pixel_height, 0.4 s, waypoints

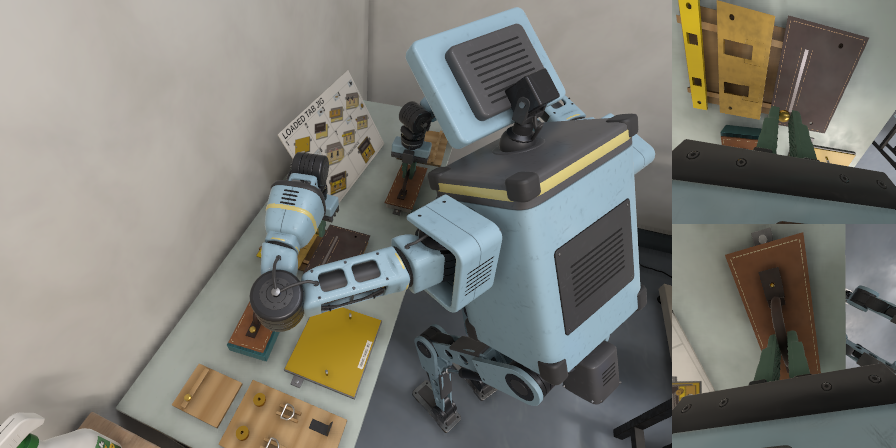R 198 808 937, 1 100 0, 93 0 -38, 11. L -81 755 661, 0 100 -1, 92 0 -39, 14. Base. Camera 877, -3 74 67, 100 4 0

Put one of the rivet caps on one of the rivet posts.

R407174067500500500521 L317229123500500500486 B500500500
